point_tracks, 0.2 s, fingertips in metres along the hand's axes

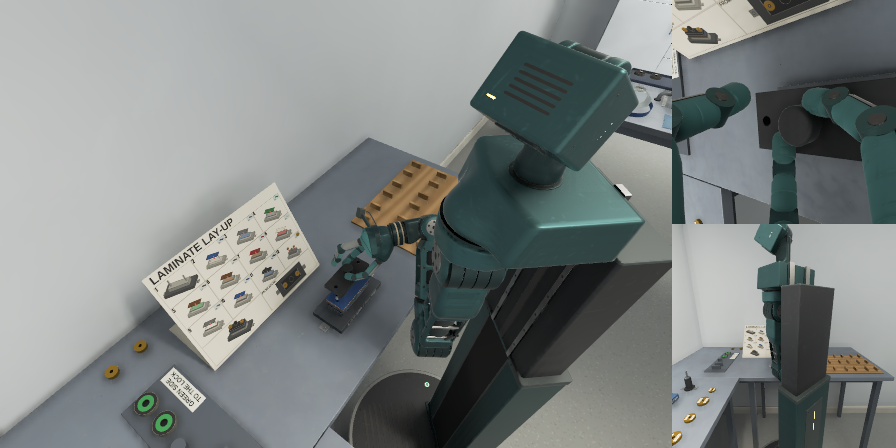R 26 113 1001, -68 57 45, 71 39 58, 38, tips 0 -35 153, 21 12 156, -20 11 155. Base. Camera 934, -1 -69 -72
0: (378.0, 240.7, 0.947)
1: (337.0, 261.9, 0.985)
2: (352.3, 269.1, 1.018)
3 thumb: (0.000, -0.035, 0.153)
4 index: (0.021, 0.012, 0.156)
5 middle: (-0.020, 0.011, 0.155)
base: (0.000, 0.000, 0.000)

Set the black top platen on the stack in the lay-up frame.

0: (379.7, 244.5, 0.939)
1: (340.6, 266.9, 0.982)
2: (352.1, 272.1, 1.007)
3 thumb: (0.000, -0.035, 0.152)
4 index: (0.009, 0.005, 0.151)
5 middle: (-0.009, 0.005, 0.151)
